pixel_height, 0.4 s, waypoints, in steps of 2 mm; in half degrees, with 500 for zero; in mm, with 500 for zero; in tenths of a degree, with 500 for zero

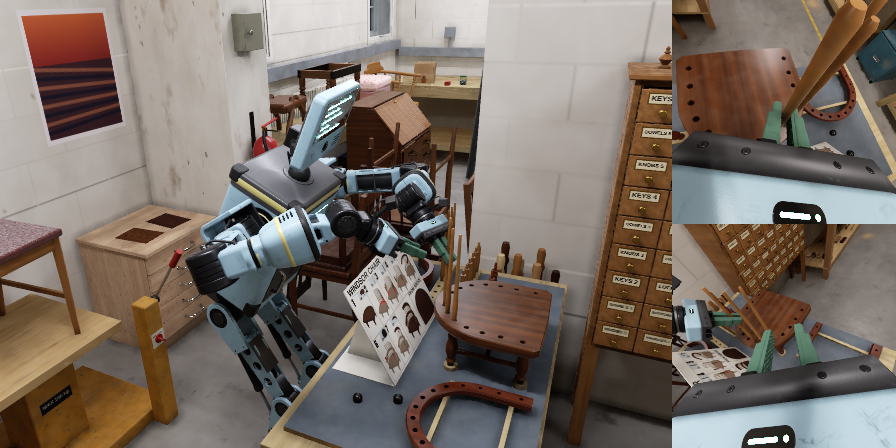R 178 550 1128, 84 50 22, 25 1 -97, 30. L 300 669 1320, 48 65 -59, -78 0 -63, 9. Base. Camera 1755, -1 39 92, 100 2 0

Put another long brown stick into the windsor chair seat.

R417250603 L449261538500500500491 B500500500
